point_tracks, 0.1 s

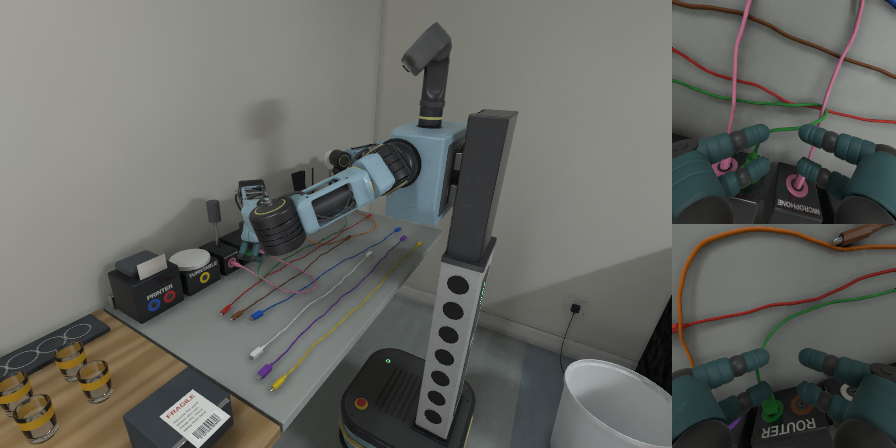R 15 -44 1406, 0 93 38, -74 25 -62, 24, tips 19 -20 109, 19 20 109, -19 20 109, -19 -20 109. L -233 110 1041, -2 90 44, -27 42 -87, 24, tips 19 20 109, 19 -20 109, -19 -21 109, -19 20 109. Base. Camera 566, 2 -92 -40
0: (338.9, 183.6, 1.361)
1: (342.6, 211.0, 1.420)
2: (334.6, 213.4, 1.393)
3: (0.019, -0.020, 0.109)
4: (0.019, 0.020, 0.109)
5: (-0.019, 0.020, 0.109)
6: (-0.019, -0.020, 0.109)
10: (254.2, 223.9, 0.987)
11: (254.1, 263.5, 1.021)
12: (261.0, 255.9, 1.060)
13: (0.019, 0.020, 0.109)
14: (0.019, -0.020, 0.109)
15: (-0.019, -0.021, 0.109)
16: (-0.019, 0.020, 0.109)
base: (0.000, 0.000, 0.000)

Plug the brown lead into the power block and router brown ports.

0: (338.8, 186.0, 1.307)
1: (343.7, 215.2, 1.358)
2: (333.2, 216.6, 1.342)
10: (252.3, 228.1, 0.943)
11: (255.1, 269.8, 0.974)
12: (257.2, 261.6, 1.014)
13: (0.019, 0.021, 0.109)
